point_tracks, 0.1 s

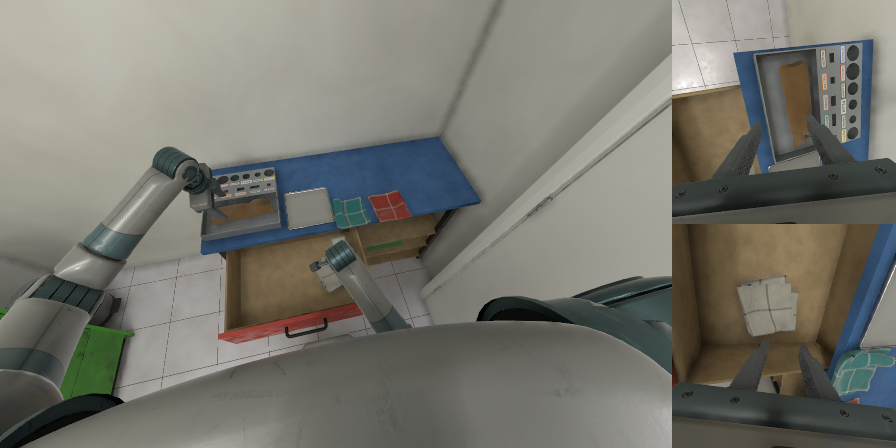R 27 128 885, 5 16 99, -20 -97 17, 49. L -381 -61 797, -5 28 96, -21 -94 26, 73. Base. Head -12 58. Camera 1607, 0 -53 -85
0: (341.5, 256.5, 0.766)
1: (344.2, 266.6, 0.879)
2: (340.4, 248.1, 0.891)
10: (204.3, 190.0, 0.682)
11: (220.2, 192.1, 0.809)
12: (222.4, 217.8, 0.784)
base: (0.000, 0.000, 0.000)
head: (-0.210, 1.014)

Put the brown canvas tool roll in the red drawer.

0: (346.2, 249.4, 0.729)
1: (346.9, 258.2, 0.846)
2: (343.1, 239.0, 0.851)
10: (205.7, 186.4, 0.701)
11: (221.0, 189.9, 0.829)
12: (222.9, 215.5, 0.800)
